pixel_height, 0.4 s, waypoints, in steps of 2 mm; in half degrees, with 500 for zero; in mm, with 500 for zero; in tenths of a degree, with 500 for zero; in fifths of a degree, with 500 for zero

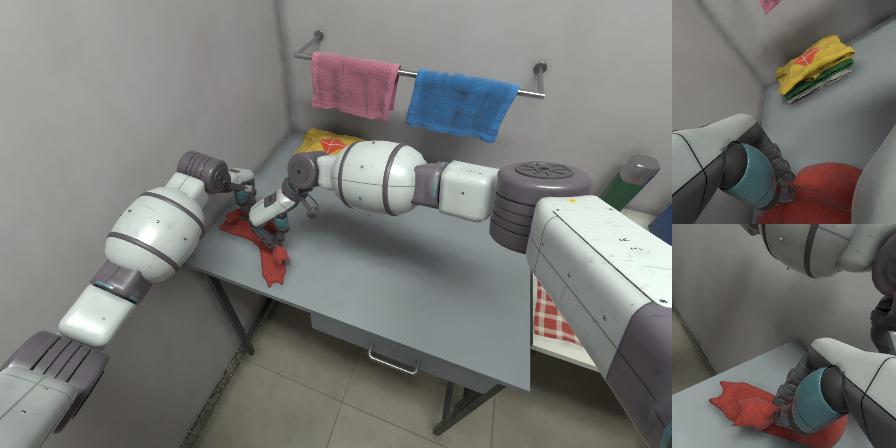R -168 693 550, 0 100 1, -100 0 -7, 0, tips 21 48 154, 31 64 155, 5 63 154. L -261 693 678, -1 100 0, -14 -1 -99, 0, tips 22 -46 155, 30 -65 156, 6 -62 155. Base. Head 0 49. Camera 1542, 0 75 66, 100 0 0

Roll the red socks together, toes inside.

R268248424500499500500t502518494i499487495m500496498 L241213424499499499501t501480493i499513495m500505497
